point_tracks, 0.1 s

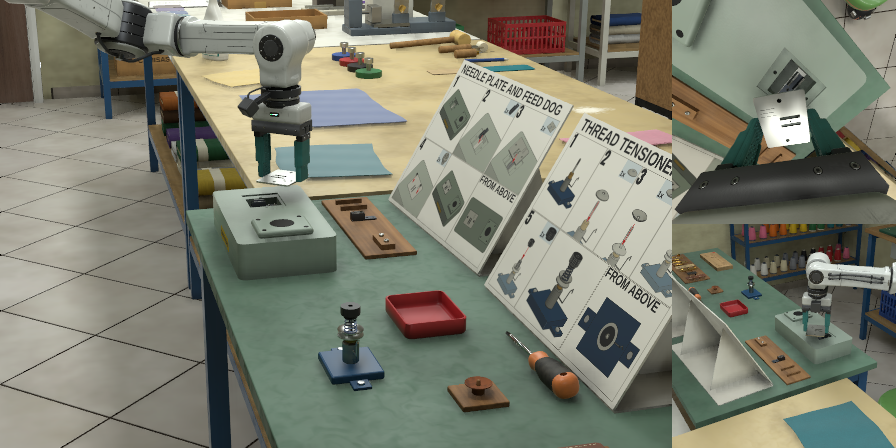R -93 -93 1969, 1 95 32, -90 -14 42, 64. Camera 638, -1 -95 -32
0: (280.4, 103.4, 1.930)
1: (303.1, 173.2, 1.951)
2: (261.2, 167.6, 1.986)

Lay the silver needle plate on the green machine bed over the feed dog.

0: (268.2, 107.7, 1.916)
1: (290.9, 175.2, 1.953)
2: (248.7, 174.9, 1.956)
